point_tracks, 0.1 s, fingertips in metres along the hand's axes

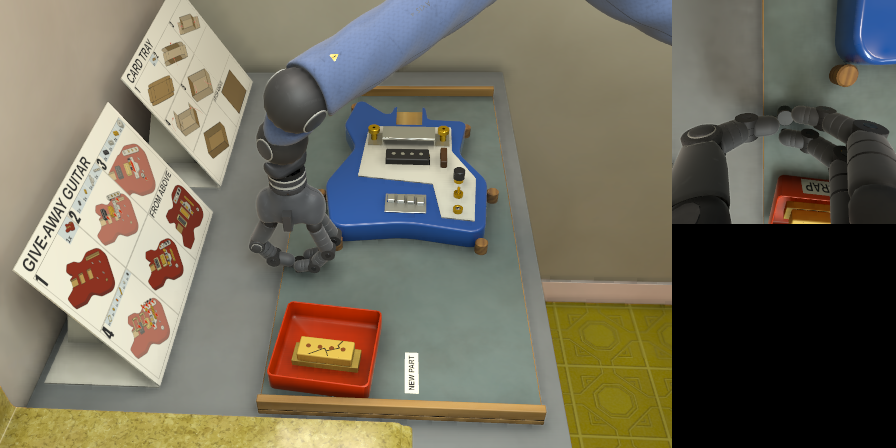R -65 69 1251, 6 74 67, 100 1 -9, 6, tips 0 -17 159, 15 18 161, -15 5 158. Base. Camera 911, -5 -74 -67
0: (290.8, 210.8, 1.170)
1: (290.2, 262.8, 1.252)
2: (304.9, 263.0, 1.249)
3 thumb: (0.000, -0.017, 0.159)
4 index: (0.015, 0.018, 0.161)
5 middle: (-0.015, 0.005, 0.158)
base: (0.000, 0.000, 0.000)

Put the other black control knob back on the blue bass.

0: (289.5, 201.8, 1.157)
1: (290.5, 255.0, 1.238)
2: (302.1, 255.2, 1.236)
3 thumb: (0.000, -0.011, 0.156)
4 index: (0.015, 0.011, 0.158)
5 middle: (-0.015, 0.004, 0.158)
